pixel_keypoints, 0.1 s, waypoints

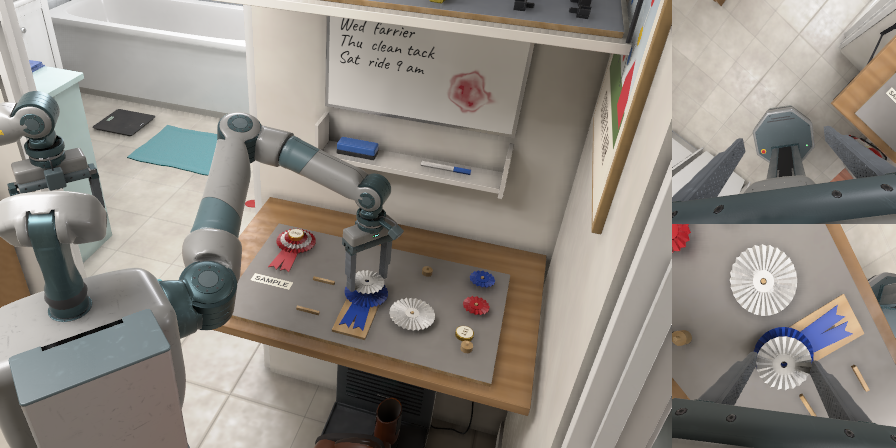R 79 139 1603, -2 81 58, -85 29 -43, 87. L -555 11 1312, -3 81 58, 85 -29 44, 128. Base. Camera 1118, 3 -81 -58

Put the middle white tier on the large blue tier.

R532530504546576503513595505 L219432500268491500195522500 B500500500
